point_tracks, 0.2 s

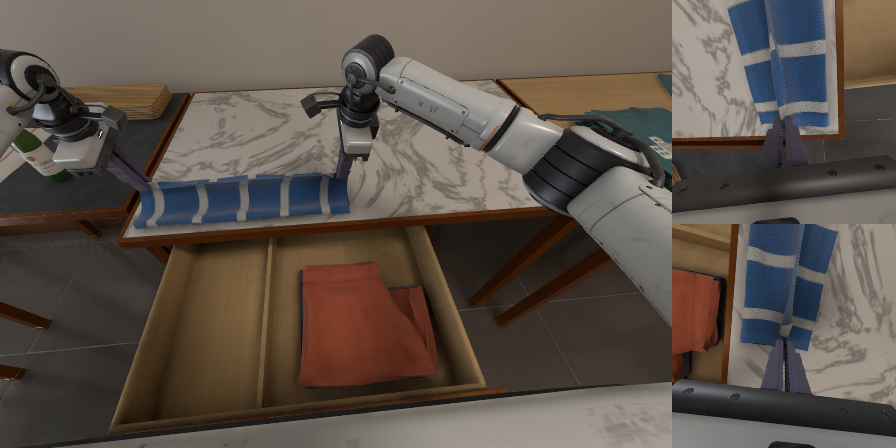R 15 -124 609, -13 42 90, -10 -91 41, 4. L -437 -91 583, -3 42 91, 9 91 -42, 6. Base. Head -5 52. Camera 635, 0 -62 -79
0: (350.2, 133.4, 0.501)
1: (341.7, 174.8, 0.604)
2: (340.6, 166.3, 0.614)
10: (99.5, 146.2, 0.474)
11: (140.9, 187.5, 0.578)
12: (143.3, 178.0, 0.589)
base: (0.000, 0.000, 0.000)
head: (-0.089, 0.906)

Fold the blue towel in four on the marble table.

0: (348.8, 137.0, 0.523)
1: (340.8, 175.8, 0.626)
2: (339.8, 168.0, 0.636)
10: (108.2, 149.6, 0.495)
11: (146.7, 188.8, 0.599)
12: (149.0, 179.1, 0.610)
head: (-0.090, 0.906)
